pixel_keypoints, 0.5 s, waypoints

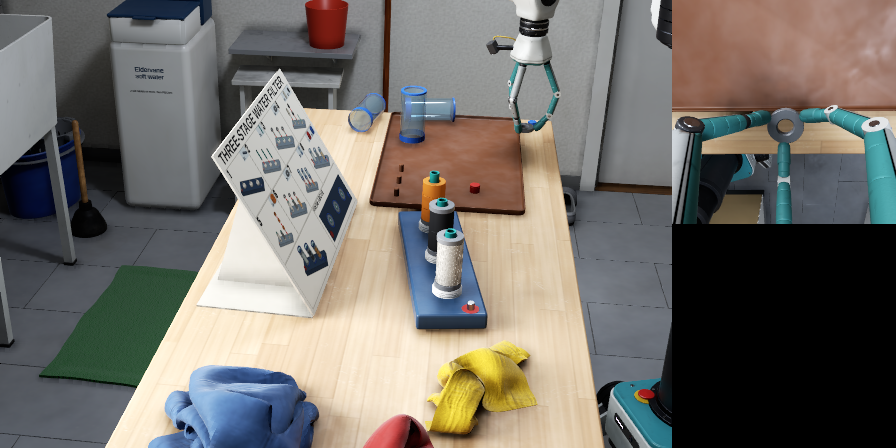R 409 -215 2086, 0 89 45, 62 -35 70, 37, tips 0 -23 199, 23 13 199, -22 12 199. Base. Camera 1642, 0 -89 -46

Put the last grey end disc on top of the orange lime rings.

R659273402649365406659356403t500506499i492496498m508495498 B500500500
